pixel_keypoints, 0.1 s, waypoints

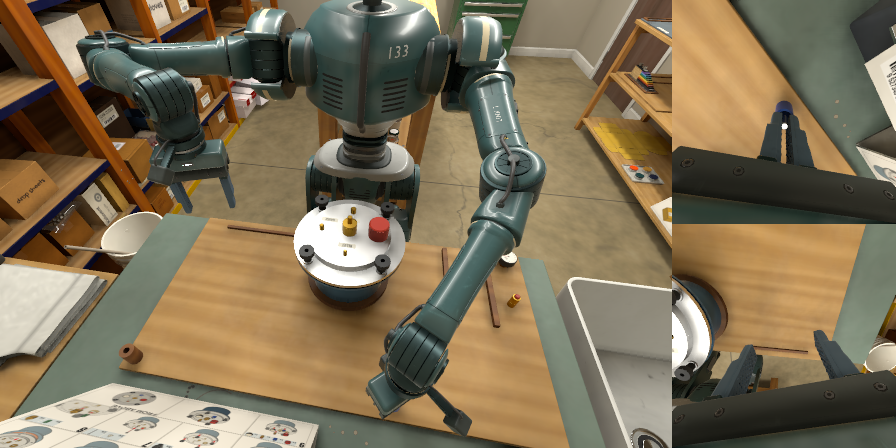R -241 -40 596, 1 68 73, -99 13 -10, 70. L 106 308 554, 1 68 73, -87 37 -33, 7. Base. Camera 676, -1 -68 -74

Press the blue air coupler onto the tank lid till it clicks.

R351388498398463500349472500 L574701405557745422568735419 B500500500
